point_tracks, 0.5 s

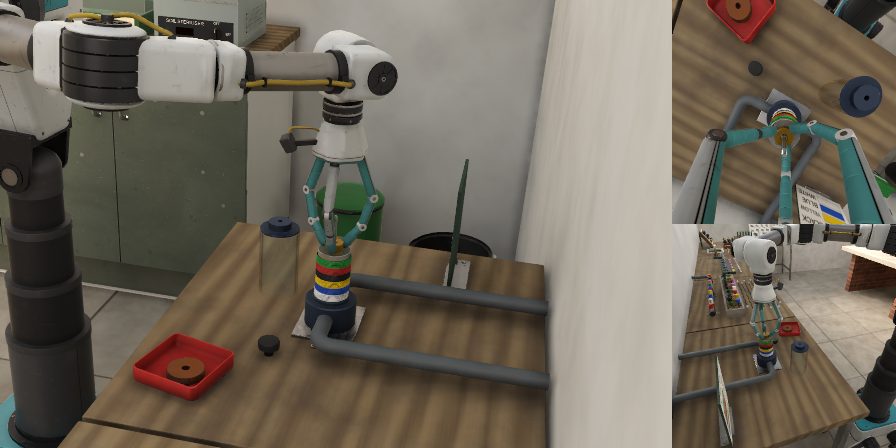R -2 29 1358, -6 91 41, 23 -39 89, 23, tips 0 -18 198, 17 6 198, -13 11 198. Base. Camera 739, 5 -91 -41
0: (337.9, 170.5, 1.309)
1: (330.4, 247.1, 1.339)
2: (336.6, 236.0, 1.377)
3: (0.000, -0.018, 0.198)
4: (0.017, 0.006, 0.198)
5: (-0.013, 0.011, 0.198)
base: (0.000, 0.000, 0.000)

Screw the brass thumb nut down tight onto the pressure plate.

0: (338.3, 170.0, 1.309)
1: (329.7, 246.5, 1.340)
2: (337.8, 235.7, 1.377)
3: (0.001, 0.008, 0.189)
4: (-0.023, -0.003, 0.182)
5: (0.014, -0.019, 0.182)
